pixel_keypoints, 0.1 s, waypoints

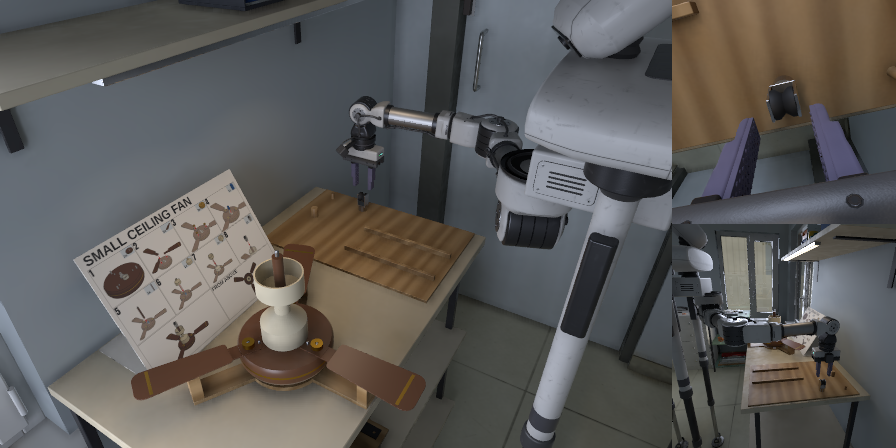R 80 -120 1499, 2 84 55, -84 -28 47, 40. Base. Camera 1624, -2 -84 -55

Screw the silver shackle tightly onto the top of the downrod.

R526384501535444501517436501 B500500500
